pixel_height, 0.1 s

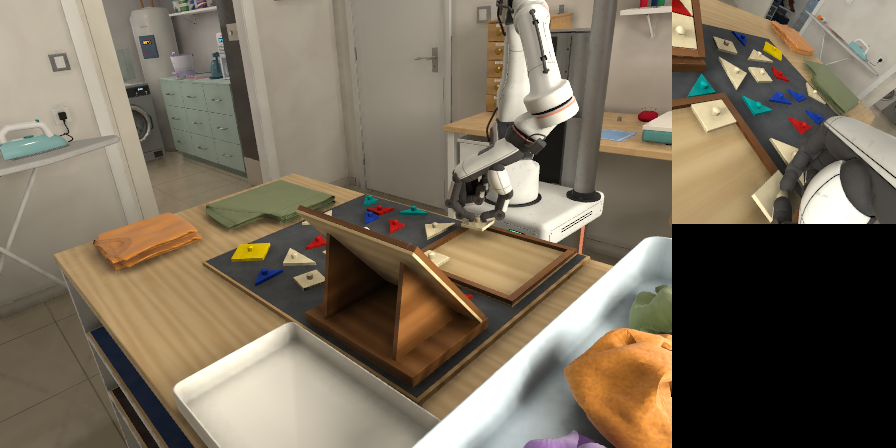R 276 462 998, 0 100 0, -91 0 40, 0, tips 24 50 154, 26 80 157, 9 62 94, -14 59 84, -30 58 76. Base. Camera 510, -4 40 92, 99 10 0

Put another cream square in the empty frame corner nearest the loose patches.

R477225037500508499499t500503499i500497499m500499500r500500500l500500500 B500500500
